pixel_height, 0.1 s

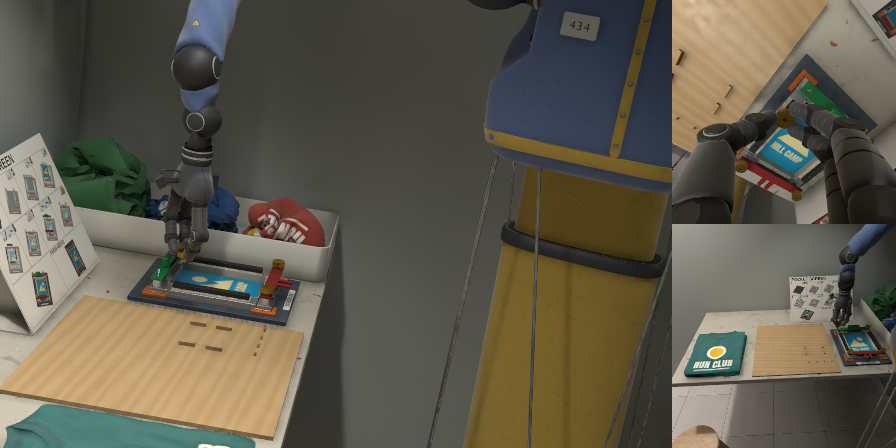R -200 680 2001, -2 100 3, -52 -4 85, 13, tips 0 -20 176, 15 16 178, -15 16 178. Camera 803, 4 28 96, 99 -15 0

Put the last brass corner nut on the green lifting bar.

R170245115500469500487t500511496i500492497m500492497
